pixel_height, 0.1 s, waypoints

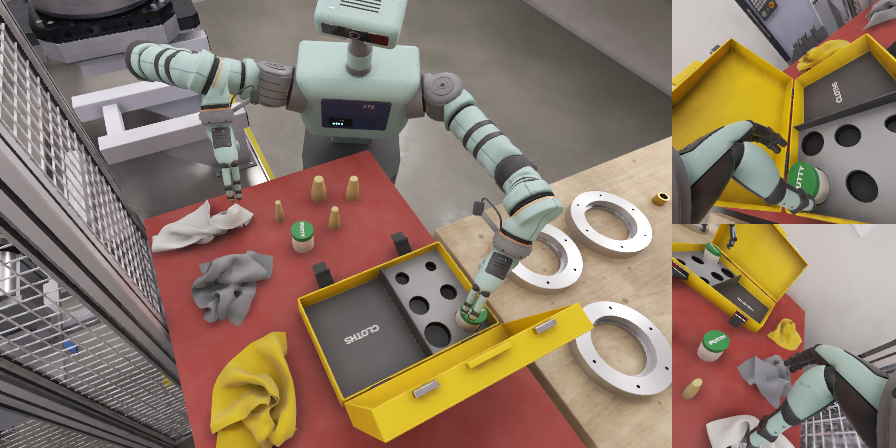R -192 610 561, 0 100 1, 17 0 -98, 81, tips 13 -10 103, 18 89 104, 3 90 105. L 283 679 334, 0 100 0, 49 0 87, 67, tips 13 1 105, 18 -79 106, 3 -79 106. Base. Camera 792, 2 81 59, 100 -3 0

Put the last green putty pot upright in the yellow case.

R234177182500500500500 L456286118500500500503t500502500i500499500m500499500 B500500500
